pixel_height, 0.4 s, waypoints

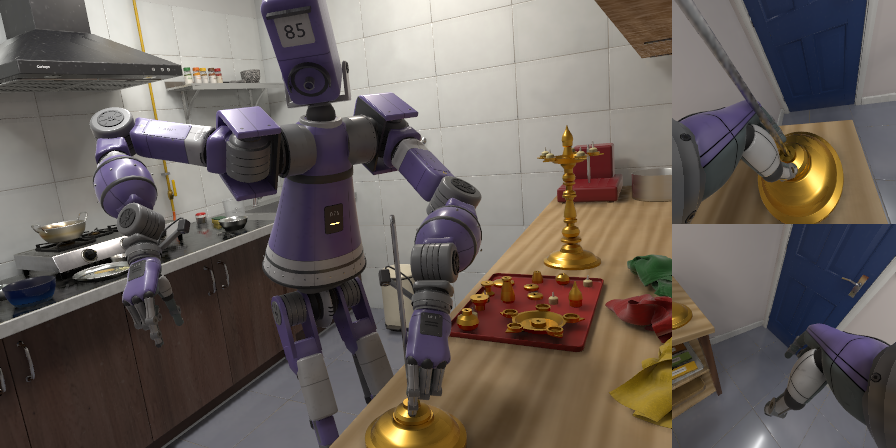R -353 333 892, 26 97 -2, -9 0 -100, 52, tips 15 1 124, 15 93 125, 7 43 75, -10 40 66. L 65 435 733, -24 97 0, 10 3 99, 23, tips 15 -20 124, 15 -73 125, 7 -44 74, -10 -40 66. Base. Camera 505, -2 19 98, 99 12 0

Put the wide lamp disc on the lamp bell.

R167328172500500500499t500501501i500500500m500500500r500500500 L411398070500500500499t500500500i500500500m500500500r500500500 B500500500
